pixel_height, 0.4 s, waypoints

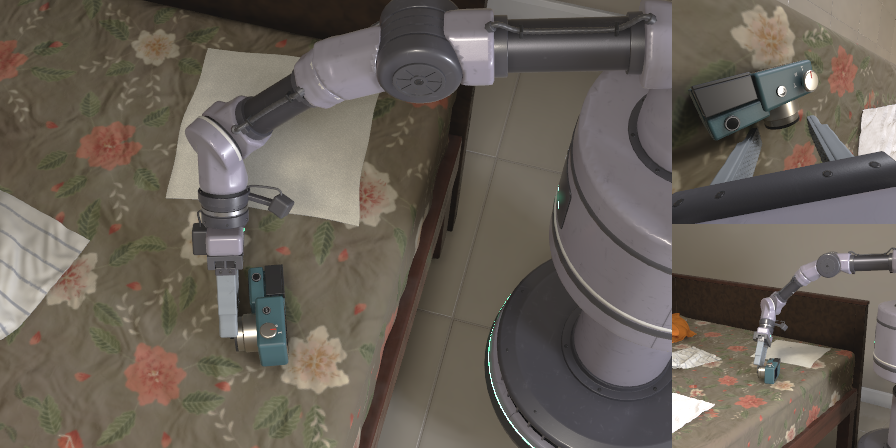R -173 1406 699, -1 81 -59, 6 -59 -81, 62. Camera 1464, -1 86 52, 100 2 0

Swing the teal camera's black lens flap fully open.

R229329041500500500500
